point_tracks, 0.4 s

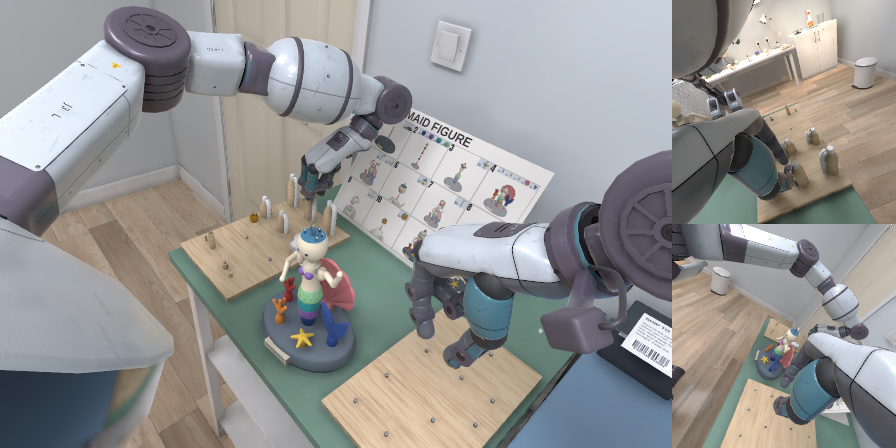R 107 114 422, -7 79 60, -52 -55 66, 7, tips 21 39 153, 24 78 155, 9 54 93. L -46 -73 939, -23 67 70, 72 -37 58, 4, tips 21 -40 153, 24 -75 155, 9 -54 93. Camera 609, 8 -79 -60
0: (473.2, 245.7, 0.349)
1: (450.0, 345.5, 0.413)
2: (432.0, 326.5, 0.430)
3: (0.021, 0.039, 0.153)
4: (0.024, 0.078, 0.155)
5: (0.009, 0.054, 0.093)
10: (325.8, 148.0, 0.854)
11: (318.7, 188.9, 0.946)
12: (310.7, 192.3, 0.932)
13: (0.021, -0.040, 0.153)
14: (0.024, -0.075, 0.155)
15: (0.009, -0.054, 0.093)

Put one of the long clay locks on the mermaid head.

0: (473.1, 245.7, 0.349)
1: (449.8, 345.3, 0.413)
2: (432.0, 326.6, 0.430)
3: (0.022, 0.039, 0.153)
5: (0.009, 0.054, 0.092)
10: (325.8, 148.0, 0.854)
11: (318.0, 189.2, 0.945)
12: (311.3, 192.0, 0.933)
13: (0.021, -0.044, 0.153)
14: (0.025, -0.068, 0.155)
